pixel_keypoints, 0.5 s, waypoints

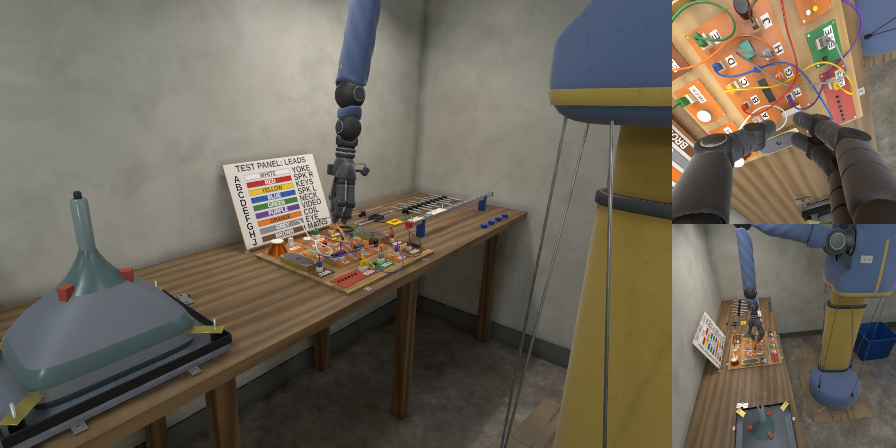R 6 -27 1297, -12 97 20, 31 23 -92, 20, tips 0 -22 177, 15 21 178, -15 20 178. Base. Camera 1232, 0 -96 -29

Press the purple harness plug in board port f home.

R506449496499504495504508496t500500500i500500500m500500500 B500500500
